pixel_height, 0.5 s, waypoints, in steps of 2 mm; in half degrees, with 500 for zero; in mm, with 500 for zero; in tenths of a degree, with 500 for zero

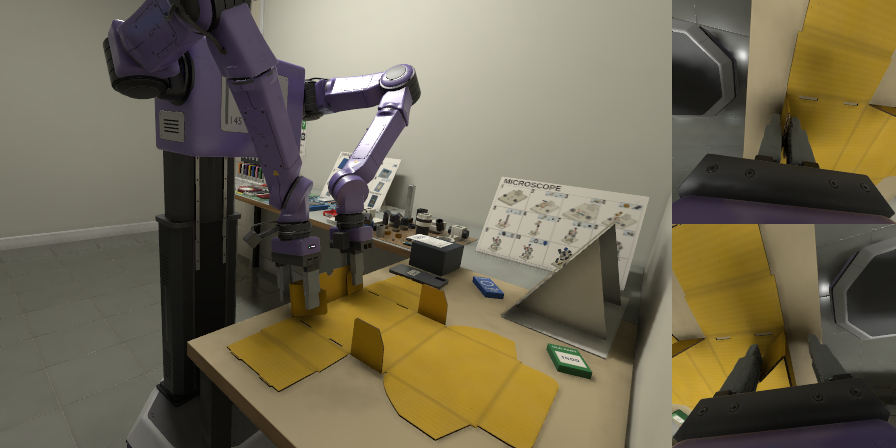R -44 319 632, 15 98 -14, -72 21 67, 65. L 71 320 757, 15 98 -14, 72 -21 -66, 13. Base. Camera 1106, 2 25 97, 100 -9 0

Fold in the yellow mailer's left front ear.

R281297404501511498500 L352278392500501500539 B500500500
